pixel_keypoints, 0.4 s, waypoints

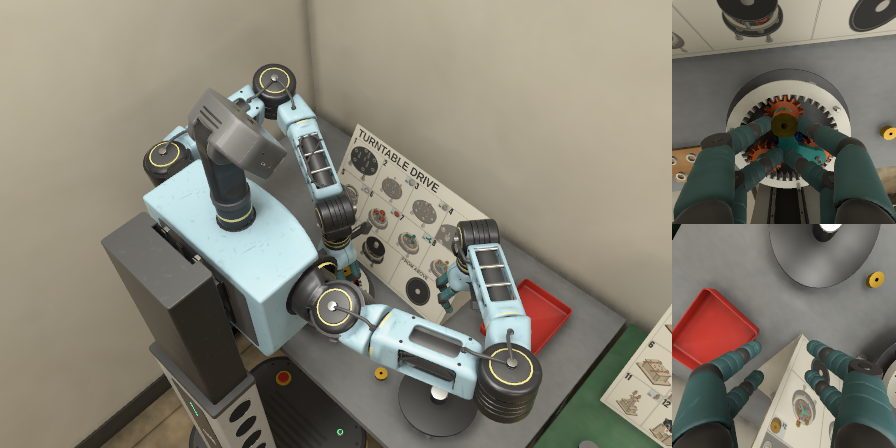R 268 160 1332, 4 62 79, -100 4 2, 46, tips 19 -31 131, 19 31 131, -19 31 131, -19 -31 131. L 6 116 1432, 4 62 79, 59 62 -52, 21, tips 19 19 131, 19 -19 131, -19 -7 127, -19 5 127. Base. Camera 1310, -4 -61 -79

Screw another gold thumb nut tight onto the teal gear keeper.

R632564500639611500611613500i500500500m500500500r500500500 L504532497515583500495573495t500504500i500496500m500496500r500504500 B500500500
